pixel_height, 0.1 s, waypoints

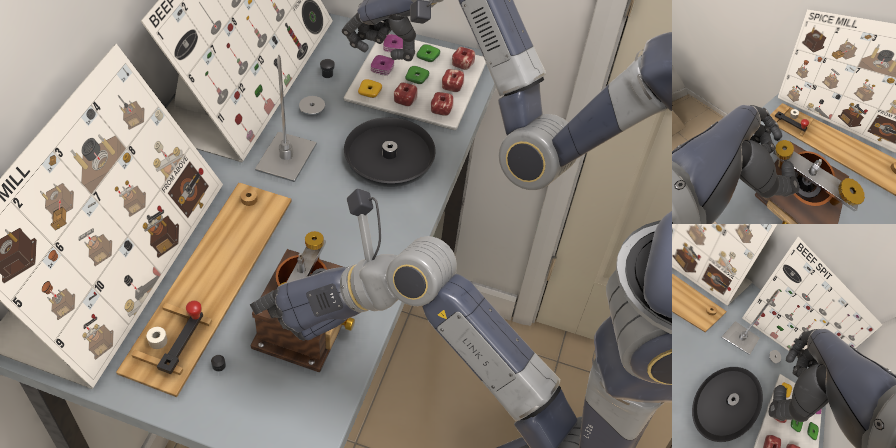R 63 915 1100, 0 100 0, -93 0 38, 22, tips 16 21 106, 17 73 108, 6 44 74, -10 40 66, -21 39 59. L -74 989 695, -31 77 57, 88 1 47, 22, tips 16 -21 107, 17 -73 108, 6 -43 74, -10 -40 66, -21 -39 59. Base. Camera 1127, -1 77 64, 100 1 0

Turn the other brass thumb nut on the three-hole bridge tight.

R379055212499501501501t501499500i501500500m500500499r500500499l500500499 L286291138500500500483t501488500i501512500m500500499r500500500l501500500 B500500500
